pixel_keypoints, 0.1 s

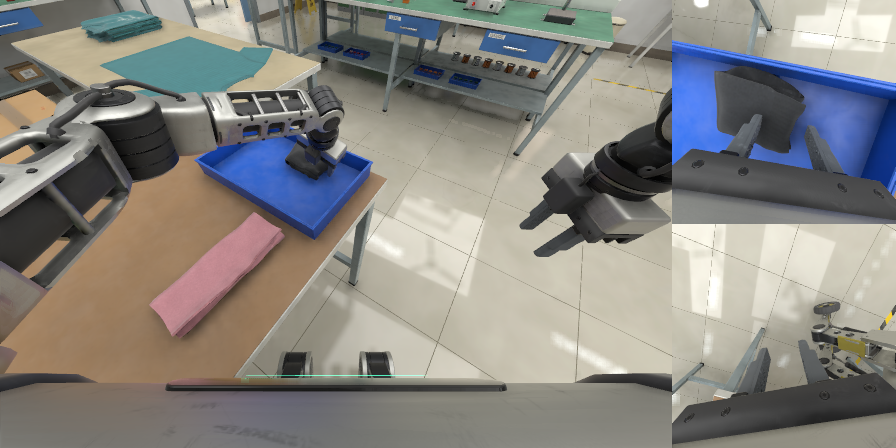R 324 20 359, 0 57 82, -2 82 -57, 40. L -43 -163 613, -10 22 97, 81 58 -5, 60. Base. Head 0 55. Camera 1247, 0 -57 -82

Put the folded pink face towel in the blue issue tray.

R743433519669491513684538515 L489360442499415453474389453 B500500500
